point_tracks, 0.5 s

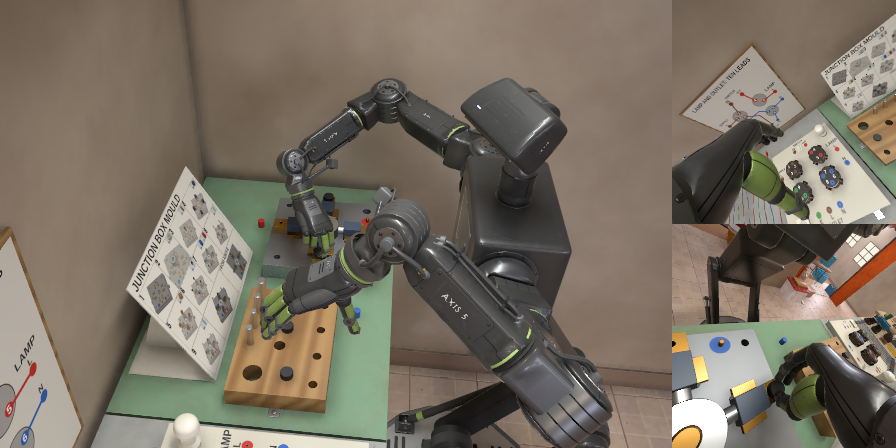R -41 57 1628, -3 77 64, 54 56 -63, 11, tips 13 35 123, 23 60 124, 6 63 124, -10 43 56, -22 42 51. L -33 141 934, -3 77 64, 99 8 -6, 96, tips 15 12 123, 21 -106 124, 4 -106 125, -13 -107 122, -28 -104 102. Base. Camera 1173, 3 -77 -63
0: (319.2, 208.2, 1.551)
1: (315.0, 242.4, 1.638)
2: (321.6, 249.7, 1.618)
3: (0.013, 0.035, 0.123)
4: (0.023, 0.060, 0.124)
5: (0.006, 0.063, 0.124)
6: (-0.010, 0.043, 0.056)
7: (-0.022, 0.042, 0.051)
10: (312.2, 260.1, 0.858)
11: (352.4, 326.1, 0.931)
12: (271.2, 318.6, 0.937)
13: (0.015, 0.012, 0.123)
14: (0.021, -0.106, 0.124)
15: (0.004, -0.106, 0.125)
16: (-0.013, -0.107, 0.122)
17: (-0.028, -0.104, 0.102)
base: (0.000, 0.000, 0.000)

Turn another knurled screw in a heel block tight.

0: (319.3, 208.2, 1.553)
1: (318.8, 243.8, 1.637)
2: (317.9, 249.1, 1.622)
3: (0.015, 0.038, 0.122)
4: (0.023, 0.061, 0.124)
5: (0.006, 0.061, 0.124)
7: (-0.021, 0.042, 0.051)
10: (312.1, 260.0, 0.858)
11: (352.3, 326.0, 0.931)
12: (271.1, 318.5, 0.938)
